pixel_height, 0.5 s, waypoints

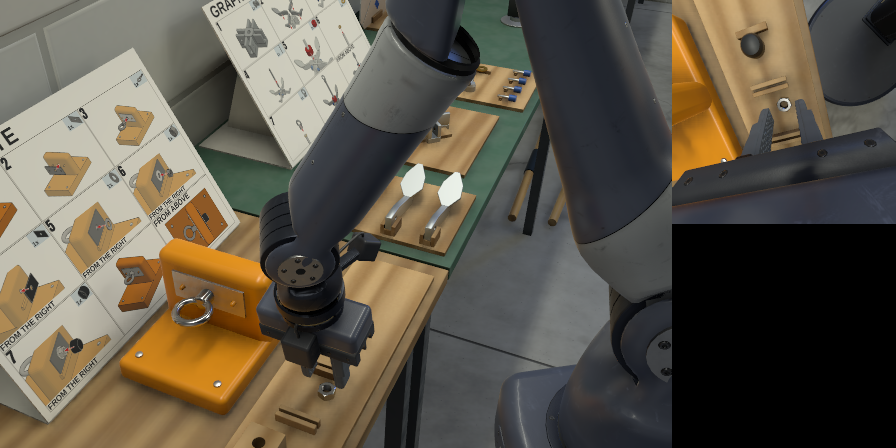R -16 620 563, 9 98 19, 90 0 -43, 30. Base. Camera 666, 0 59 80, 100 1 0

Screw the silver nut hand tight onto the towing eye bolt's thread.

R325385014500483500500 B500500500
